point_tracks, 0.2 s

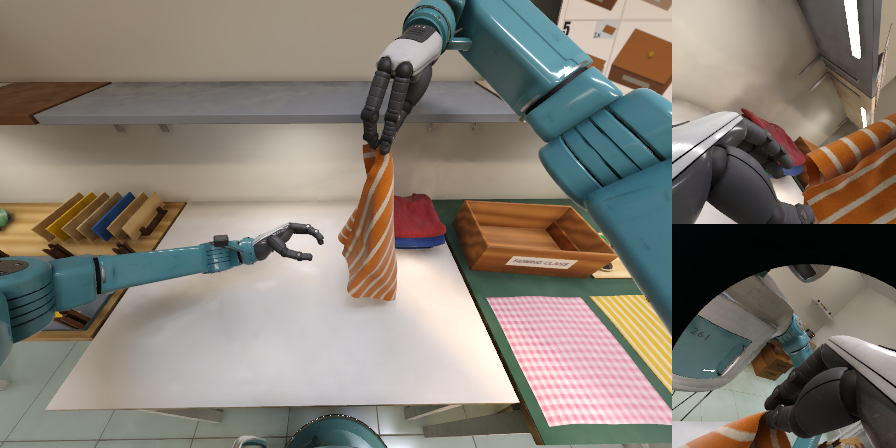R 63 -109 300, -23 86 46, -58 26 -77, 0, tips 13 40 125, 22 50 126, 4 47 123. L -54 53 520, 92 29 -25, -39 66 -64, 41, tips 15 -19 125, 21 -75 125, 4 -75 126. Base. Head 0 46. Camera 1338, 0 -70 -72
0: (418.0, 29.4, 0.245)
1: (385.0, 141.9, 0.308)
2: (378.7, 141.6, 0.292)
3: (0.013, 0.040, 0.125)
4: (0.022, 0.050, 0.126)
5: (0.004, 0.047, 0.123)
10: (268.0, 230.2, 0.551)
11: (305.5, 255.7, 0.501)
12: (317.5, 236.6, 0.540)
13: (0.015, -0.019, 0.125)
14: (0.021, -0.075, 0.125)
15: (0.004, -0.075, 0.126)
base: (0.000, 0.000, 0.000)
head: (-0.001, 0.799)

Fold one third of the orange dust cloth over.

0: (418.0, 29.5, 0.245)
1: (385.1, 141.9, 0.308)
2: (378.7, 141.6, 0.292)
3: (0.019, 0.074, 0.108)
4: (0.018, 0.027, 0.114)
5: (0.005, 0.040, 0.119)
10: (274.8, 229.2, 0.560)
11: (311.4, 254.6, 0.507)
12: (323.4, 235.8, 0.546)
head: (-0.001, 0.796)
